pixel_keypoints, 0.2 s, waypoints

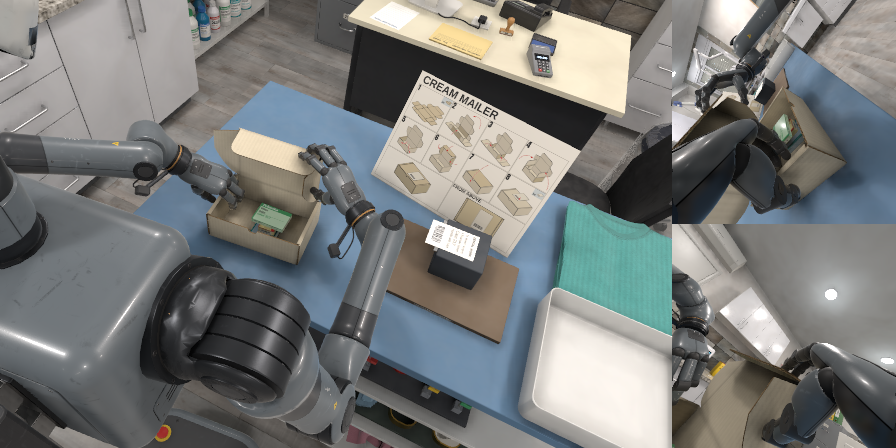R -53 -109 1016, -59 -32 74, -16 -86 -49, 73, tips 17 5 124, 28 93 125, 6 97 124, -16 90 121. L -266 -56 1082, 7 38 92, -98 -17 14, 35, tips 17 -21 124, 26 -72 125, 6 -72 125, -13 -41 75. Base. Camera 1767, 12 -62 -78

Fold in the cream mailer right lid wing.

R506447503477450499470402508t500505500i500495501m500495501r500498500 L355403473366449472389449470t500501499i500501500m500500500r500501494 B500500500
